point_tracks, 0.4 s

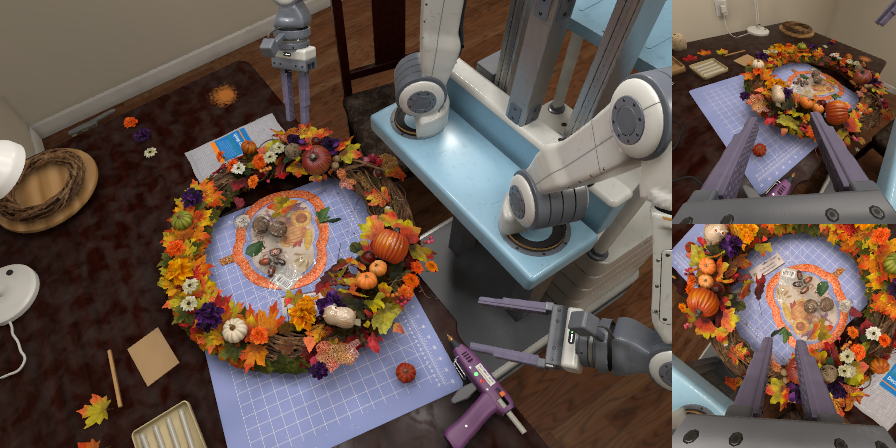R -79 -223 965, 2 84 54, -85 -27 45, 26. L 225 154 713, -77 -3 63, 27 -92 29, 60. Camera 987, -12 -55 -83
0: (292.6, 55.0, 0.900)
1: (305.7, 116.9, 0.955)
2: (287.7, 113.2, 0.975)
10: (567.9, 338.3, 0.638)
11: (487.0, 298.6, 0.725)
12: (477.6, 349.9, 0.702)

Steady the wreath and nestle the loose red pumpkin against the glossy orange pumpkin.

0: (307.9, 75.9, 0.958)
1: (328.5, 132.2, 0.996)
2: (308.8, 134.3, 1.012)
10: (532.4, 344.8, 0.687)
11: (460.7, 313.0, 0.780)
12: (453.3, 361.1, 0.751)
